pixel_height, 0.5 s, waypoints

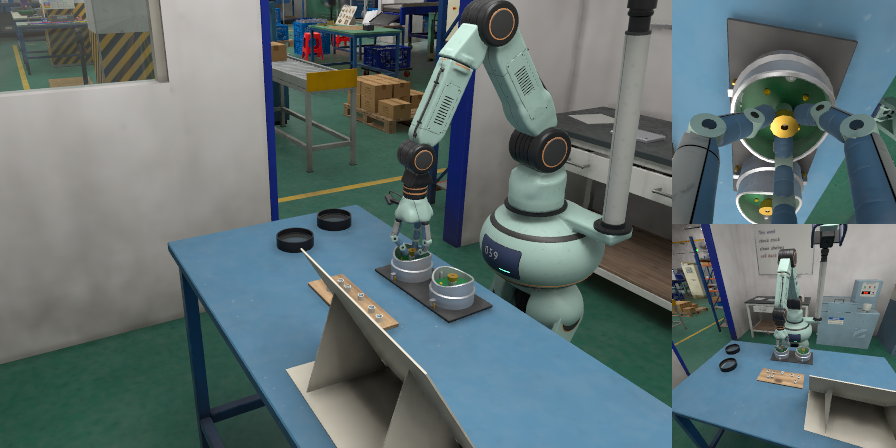R 194 671 1393, 1 100 0, 99 -1 17, 20, tips 0 -17 146, 16 9 146, -15 9 146. Base. Camera 749, 0 39 92, 100 0 0

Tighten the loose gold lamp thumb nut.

R411249079500576500485t500511495i485491492m515491492 B500500500
